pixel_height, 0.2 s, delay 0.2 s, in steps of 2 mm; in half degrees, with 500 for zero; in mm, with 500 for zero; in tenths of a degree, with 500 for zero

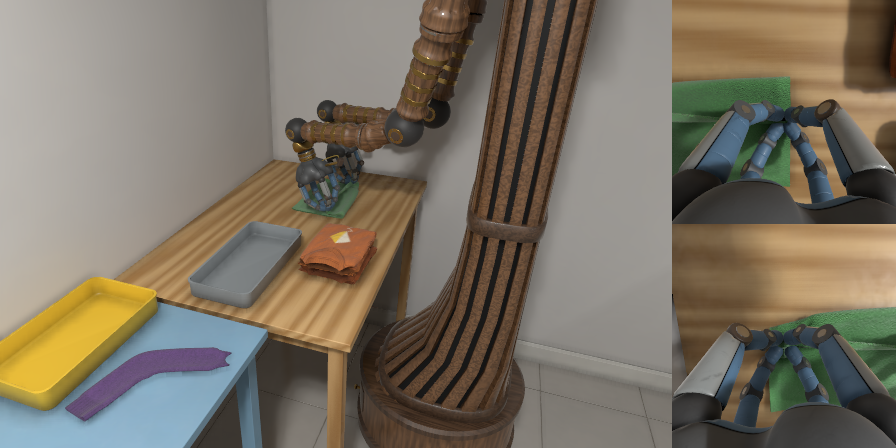R 74 746 1778, 34 93 -13, -86 26 -44, 11, tips 0 -16 176, 14 -2 175, 0 15 174, -14 -1 175. L -20 747 1537, 35 93 -13, 38 -26 -89, 7, tips 0 14 175, 14 1 175, -2 -13 174, -10 0 173. Base. Camera 1580, 1 47 88, 100 -2 0

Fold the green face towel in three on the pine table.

R351179418500500500489t500505497i490502494m500492496r511501494 L326205418500500500493t500495497i491499494m502507496r505500497 B500500500
